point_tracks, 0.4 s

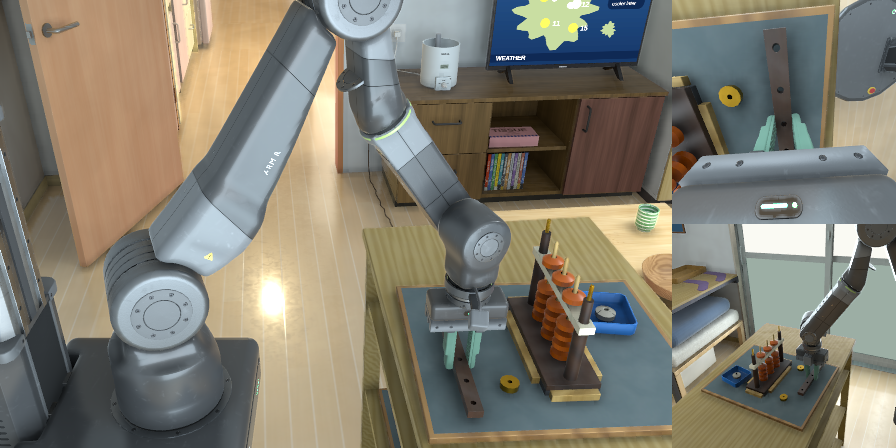R 190 207 1023, 0 86 51, -100 3 -5, 22. Base. Camera 1534, 0 -86 -51
0: (466.5, 294.8, 0.962)
1: (472.0, 357.3, 1.024)
2: (444.9, 358.3, 1.022)
base: (0.000, 0.000, 0.000)

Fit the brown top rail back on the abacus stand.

0: (473.5, 246.2, 0.921)
1: (476.8, 314.4, 0.982)
2: (452.5, 315.3, 0.981)
